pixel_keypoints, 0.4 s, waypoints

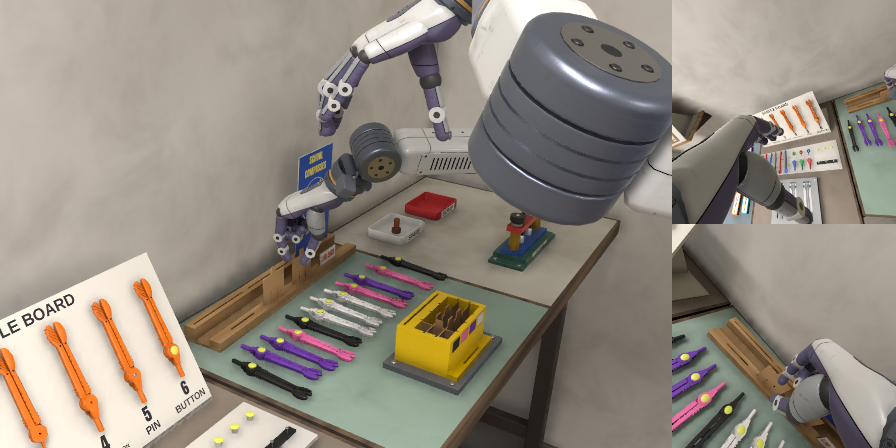R -66 53 1241, -11 91 39, -96 -20 19, 5, tips 15 33 124, 16 61 125, 6 44 74, -10 40 66, -21 39 60. L 53 -104 791, -3 92 39, 98 10 -15, 96, tips 15 12 123, 21 -106 124, 4 -106 125, -13 -107 122, -28 -104 102. Base. Camera 643, 4 -92 -39

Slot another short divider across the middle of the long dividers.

R444445516446546516433540520t500500500i500500500m500500500r500500500l500500500 L557176500604358500495345500 B500500500
